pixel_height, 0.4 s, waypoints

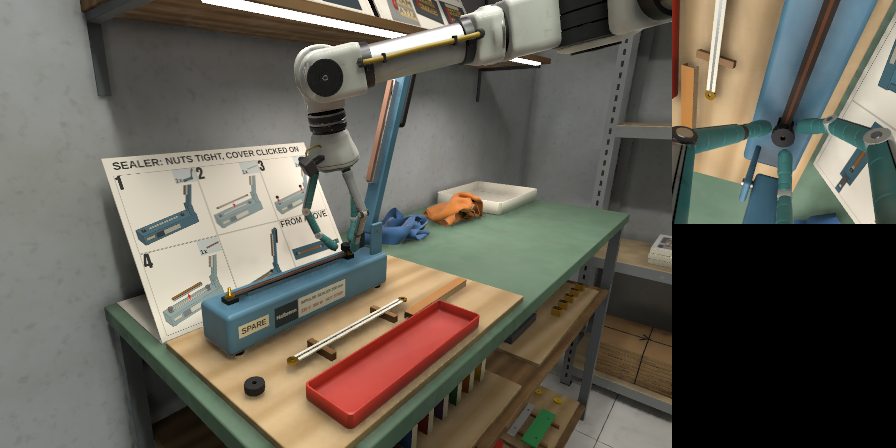R 18 234 695, 15 98 15, -56 -5 83, 29, tips 0 -21 199, 19 11 200, -17 11 199. Camera 342, 0 28 96, 100 0 0

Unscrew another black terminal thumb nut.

R346243104515601516499t500501500i499500500m499500500
